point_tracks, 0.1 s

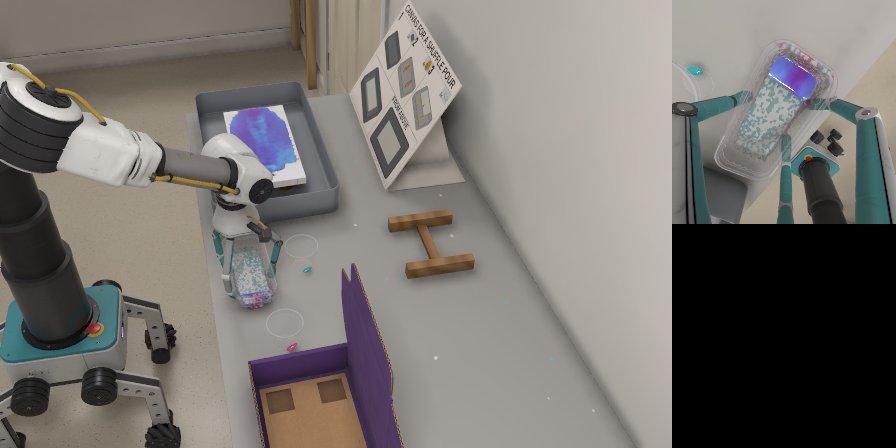R -184 109 1394, -1 74 67, -96 18 -21, 75, tips 0 -55 200, 31 23 200, -31 23 199. Base. Camera 1044, 0 -74 -67
0: (236.8, 233.6, 1.313)
1: (265.7, 273.2, 1.404)
2: (218.0, 282.9, 1.384)
3: (0.000, -0.055, 0.200)
4: (0.031, 0.023, 0.200)
5: (-0.031, 0.023, 0.199)
base: (0.000, 0.000, 0.000)

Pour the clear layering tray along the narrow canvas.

0: (237.1, 237.4, 1.320)
1: (262.3, 277.4, 1.408)
2: (222.6, 285.7, 1.392)
3: (0.000, -0.048, 0.200)
4: (0.031, 0.018, 0.199)
5: (-0.032, 0.019, 0.199)
